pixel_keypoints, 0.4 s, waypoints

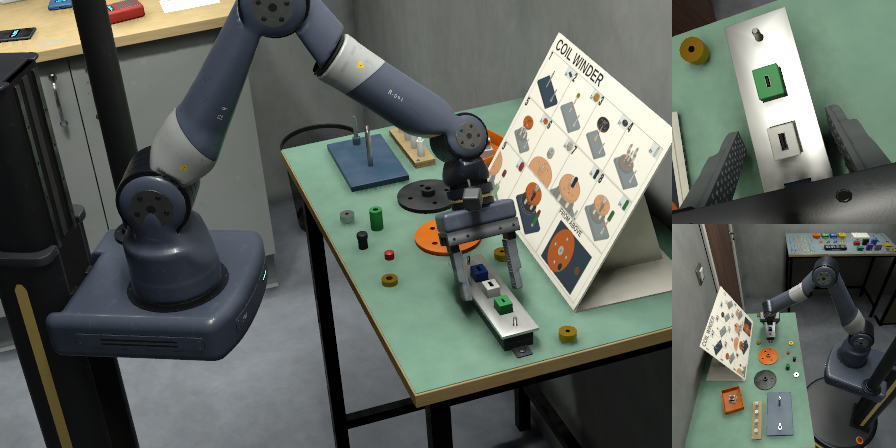R 228 92 1629, 22 97 4, -96 22 -18, 68. Base. Camera 968, -10 -86 -50

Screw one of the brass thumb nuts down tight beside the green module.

R644437476680550478640565482 B500500500
